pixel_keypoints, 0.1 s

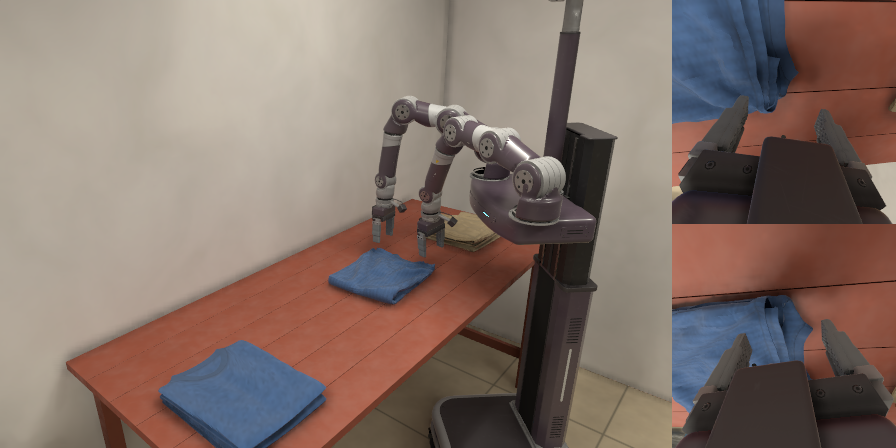R 183 45 2008, -1 94 33, 58 -26 77, 88. L 350 89 1894, 10 88 46, 78 -35 52, 84. Base. Camera 1690, -2 -93 -38

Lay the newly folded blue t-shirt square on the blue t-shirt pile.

R547474501538524499552512501 L594492503602531499585543500 B500500500
